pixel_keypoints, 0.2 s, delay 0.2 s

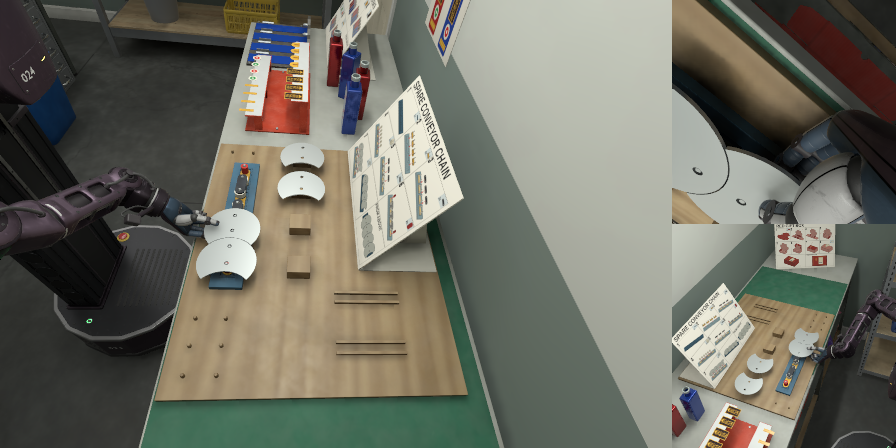R -279 6 789, 99 8 9, -12 59 80, 11, tips 12 28 104, 19 51 105, 5 51 105, -9 34 52, -18 33 48. Base. Camera 1527, 11 -61 -78

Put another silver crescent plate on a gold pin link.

R314490484369496499370505491t500500499i500500500m500500499r500500502l500500502 B500500500
